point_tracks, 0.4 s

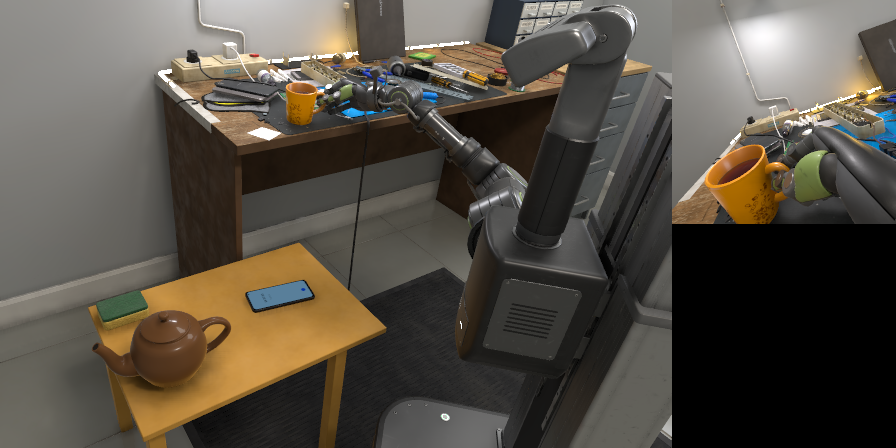R -35 -304 1291, -93 36 10, -18 -64 75, 0, tips 17 43 112, 26 59 112, 6 59 114, -12 53 110, -28 57 99. Camera 824, 8 -84 -53
0: (366.2, 80.2, 1.280)
1: (321.3, 101.2, 1.284)
2: (320.0, 97.4, 1.299)
3: (0.017, 0.043, 0.112)
4: (0.026, 0.059, 0.112)
5: (0.006, 0.059, 0.114)
6: (-0.012, 0.053, 0.110)
7: (-0.028, 0.057, 0.099)

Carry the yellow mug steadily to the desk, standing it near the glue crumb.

0: (365.8, 80.5, 1.280)
1: (321.0, 101.7, 1.283)
2: (319.5, 97.5, 1.300)
3: (0.017, 0.042, 0.112)
4: (0.026, 0.060, 0.112)
5: (0.006, 0.061, 0.114)
6: (-0.012, 0.055, 0.110)
7: (-0.028, 0.059, 0.099)
